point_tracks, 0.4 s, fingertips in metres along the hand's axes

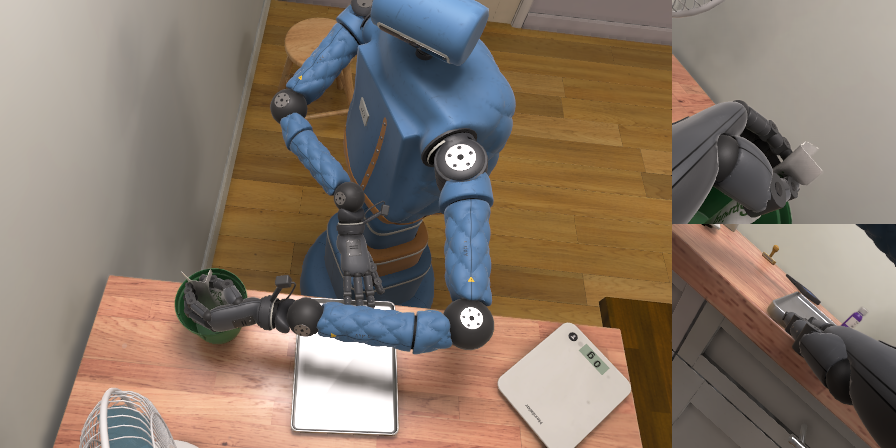R 54 150 1265, -3 74 68, 11 67 -73, 26, tips 58 103 74, 33 140 99, 6 151 103, -22 145 97. L -267 119 1015, -69 -55 46, 72 -58 38, 13, tips 17 -34 122, 25 -63 124, 6 -64 123, -14 -67 121. Camera 2161, 7 -49 -87
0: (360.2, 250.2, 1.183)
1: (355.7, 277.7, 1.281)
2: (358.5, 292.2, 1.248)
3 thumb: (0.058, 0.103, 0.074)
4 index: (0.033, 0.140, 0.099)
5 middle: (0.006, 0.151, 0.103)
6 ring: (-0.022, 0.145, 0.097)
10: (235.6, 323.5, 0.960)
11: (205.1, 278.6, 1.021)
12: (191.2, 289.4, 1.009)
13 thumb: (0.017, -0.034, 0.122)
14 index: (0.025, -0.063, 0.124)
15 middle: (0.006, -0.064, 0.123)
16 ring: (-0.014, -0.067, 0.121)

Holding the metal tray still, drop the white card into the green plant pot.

0: (358.0, 255.9, 1.198)
1: (353.3, 280.9, 1.298)
2: (354.9, 291.7, 1.276)
3 thumb: (0.058, 0.104, 0.075)
4 index: (0.031, 0.126, 0.112)
5 middle: (0.006, 0.150, 0.105)
6 ring: (-0.021, 0.142, 0.097)
10: (235.4, 324.0, 0.960)
11: (209.3, 275.7, 1.026)
12: (186.6, 293.2, 1.005)
13 thumb: (0.017, -0.020, 0.123)
14 index: (0.026, -0.074, 0.124)
15 middle: (0.006, -0.075, 0.124)
16 ring: (-0.015, -0.075, 0.121)
